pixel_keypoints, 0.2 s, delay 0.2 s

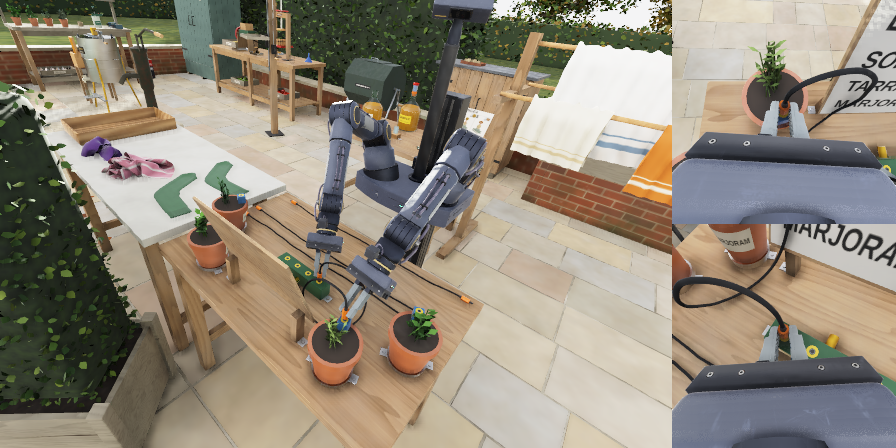R -49 153 971, -15 97 -18, -99 -14 6, 14. L 28 204 741, -58 82 -3, -68 -46 57, 14. Base. Camera 759, 8 -82 -57

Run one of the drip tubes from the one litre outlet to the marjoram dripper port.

R489521508487577509480576508 L539570509508628505513635516 B500500500
